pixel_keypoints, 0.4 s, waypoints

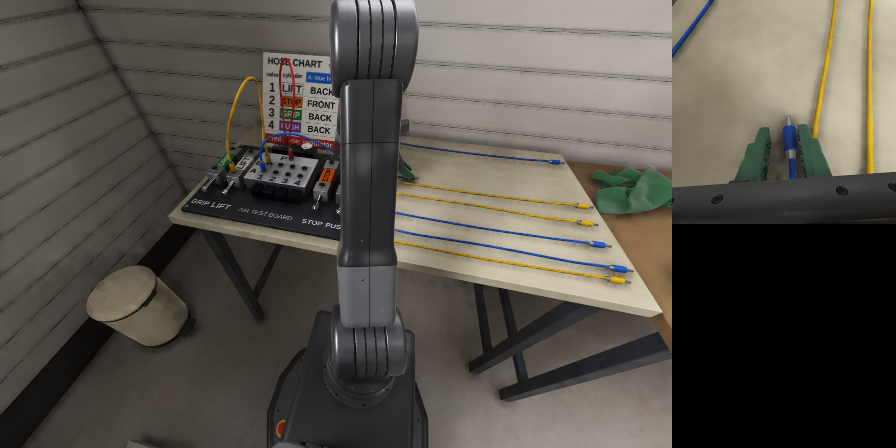R 229 -163 792, 74 42 53, 6 74 -67, 26. Base. Head 13 48. Camera 506, 0 -67 -74

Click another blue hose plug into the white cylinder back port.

R547391510569417509573431510 B500500500
